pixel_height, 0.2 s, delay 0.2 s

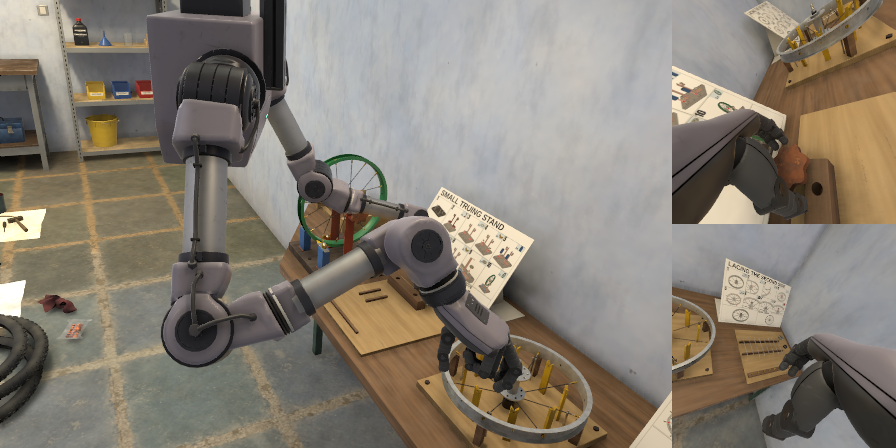R 233 509 597, 0 100 0, 93 0 -36, 64, tips 14 7 124, 24 86 125, 5 87 126, -11 40 66, -27 38 60. L 329 809 1296, 0 100 0, -83 0 55, 72, tips 15 -3 124, 24 -90 125, 5 -91 125, -11 -40 66, -27 -38 59. Base. Camera 871, 3 42 90, 100 -6 0

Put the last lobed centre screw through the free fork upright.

R471370361500500500501t500500500i500500500m500500500r500501500l500500500 L429290061500500500489t500495500i499506500m500505500r500500500l500500500
